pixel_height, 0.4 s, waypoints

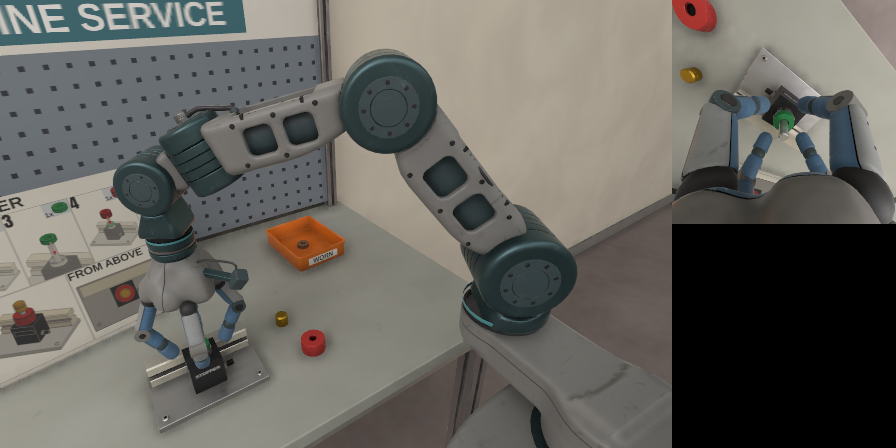R -226 425 440, 0 100 0, -91 0 -42, 57, tips 0 -38 158, 38 0 158, 0 38 157, -38 0 158. Base. Camera 515, -2 47 88, 100 4 0

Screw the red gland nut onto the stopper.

R194326116500500500501t500500500i501500500m500500500r500500500 B500500500
